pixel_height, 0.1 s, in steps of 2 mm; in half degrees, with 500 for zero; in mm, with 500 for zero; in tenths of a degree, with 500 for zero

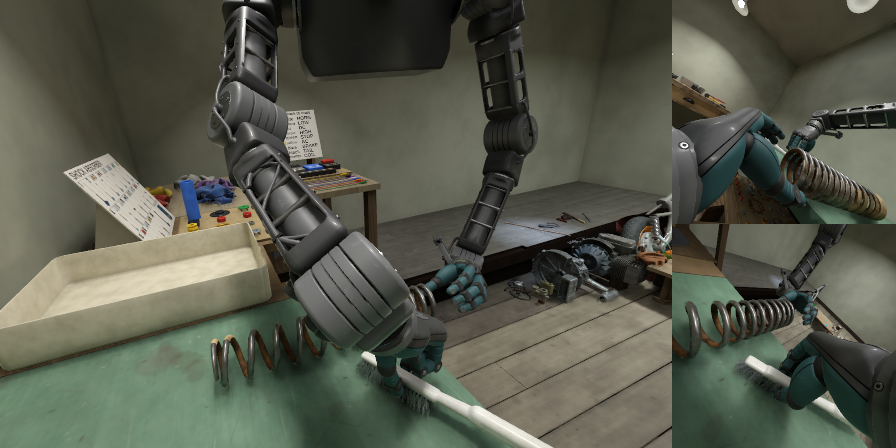R 64 338 316, -1 100 0, 70 1 71, 11, tips 15 34 124, 23 60 125, 7 60 124, -10 40 60. L 153 322 485, -82 11 -56, -44 52 74, 84, tips 15 3 125, 21 -96 125, 4 -96 125, -13 -97 122. Base. Camera 1182, -2 35 94, 100 7 0

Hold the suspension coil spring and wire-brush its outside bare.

R403371430500500500489t504532484i498482492m498484492r500501498 L434293430500500500499t500500500i500500500m500500500r500500500 B500500500
